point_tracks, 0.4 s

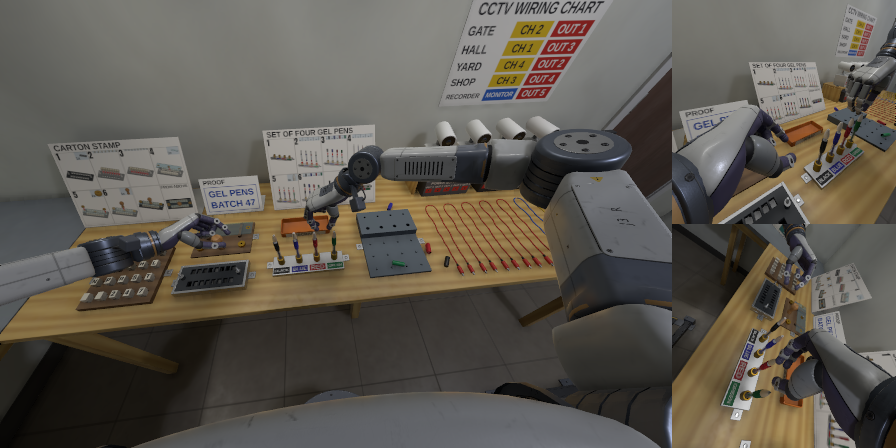R -37 4 628, 0 66 75, -100 -6 5, 19, tips 15 30 125, 24 64 126, 7 64 126, -10 40 66, -21 39 59. L -305 37 605, 72 36 59, -13 91 -40, 10, tips 15 -29 124, 15 -64 125, 7 -44 74, -10 -40 66, -21 -39 60. Base. Head -7 49. Camera 654, 0 -66 -75
0: (319.7, 191.7, 0.538)
1: (328.7, 224.8, 0.627)
2: (314.9, 224.0, 0.629)
3: (0.015, 0.030, 0.125)
4: (0.024, 0.064, 0.126)
5: (0.007, 0.064, 0.126)
6: (-0.010, 0.040, 0.066)
7: (-0.021, 0.039, 0.059)
10: (171.0, 220.3, 0.535)
11: (220.4, 242.0, 0.599)
12: (224.0, 231.6, 0.611)
13: (0.015, -0.029, 0.124)
14: (0.015, -0.064, 0.125)
15: (0.007, -0.044, 0.074)
16: (-0.010, -0.040, 0.066)
17: (-0.021, -0.039, 0.060)
base: (0.000, 0.000, 0.000)
head: (-0.120, 0.849)

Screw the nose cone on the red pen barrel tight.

0: (318.5, 192.1, 0.538)
1: (327.5, 223.6, 0.631)
2: (313.7, 225.8, 0.626)
3: (0.015, 0.029, 0.125)
4: (0.024, 0.063, 0.126)
5: (0.007, 0.065, 0.126)
7: (-0.020, 0.039, 0.059)
10: (171.1, 220.3, 0.535)
11: (220.4, 242.0, 0.600)
12: (224.1, 231.6, 0.612)
15: (0.006, -0.044, 0.073)
